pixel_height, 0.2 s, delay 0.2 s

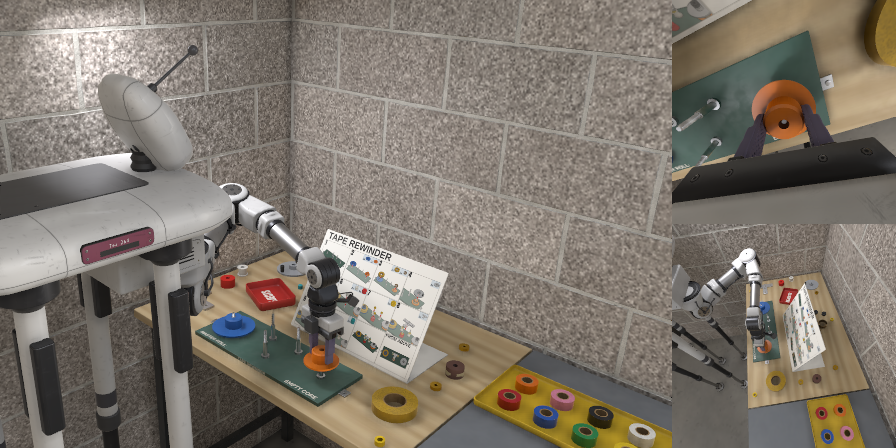R -6 915 1449, 0 100 0, 64 0 -76, 49. Base. Camera 996, 1 36 93, 100 -3 0

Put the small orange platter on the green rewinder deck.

R320366041500500500490 B500500500
